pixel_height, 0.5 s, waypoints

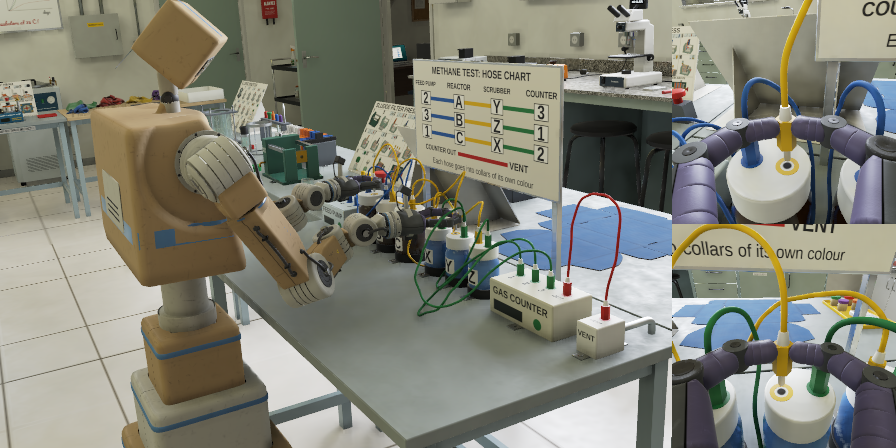R 246 470 1630, 96 0 28, 28 0 -96, 7, tips 0 -13 130, 0 11 131. L 74 451 1977, 75 0 66, 66 0 -75, 7, tips 0 13 130, 0 -11 131. Base. Camera 629, -2 28 96, 100 7 0

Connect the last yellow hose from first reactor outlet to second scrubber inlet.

R456218148500500500493t500518487i500474479 L374182166500500500493t500482487i500527479 B500500500
